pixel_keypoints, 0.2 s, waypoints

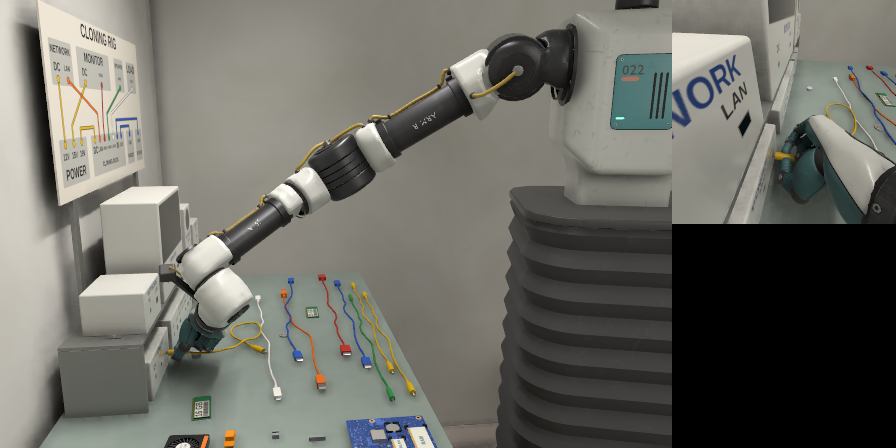R -299 244 997, -57 80 18, 2 -21 98, 0, tips 14 38 105, 18 57 110, 7 45 63, -10 43 56, -22 42 51. Base. Camera 470, 0 -98 -21

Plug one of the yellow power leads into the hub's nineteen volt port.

R368620497333697497336690497t507523485i506473478m500500501r500500501l500500500 B500500500
